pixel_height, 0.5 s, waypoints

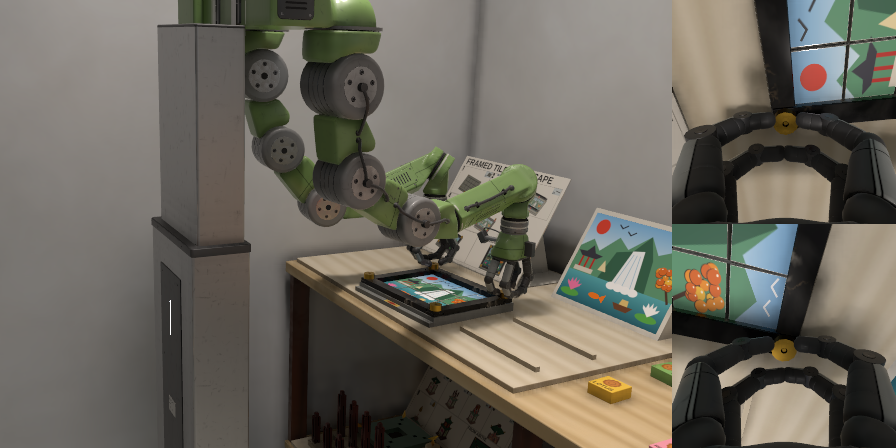R 398 535 1647, -1 100 0, 70 0 71, 18, tips 19 -17 131, 18 18 130, -18 6 130, -18 -5 129. L 256 533 1882, 0 100 -1, -92 0 -40, 19, tips 19 19 131, 18 -16 130, -18 -6 126, -18 7 126. Base. Camera 581, 1 22 97, 100 -3 0

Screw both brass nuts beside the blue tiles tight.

R508296046500500500485t500509494i497486492m500489493r500510493 L436265045501615500485t500488493i501517490m500506497r500493496 B500500500
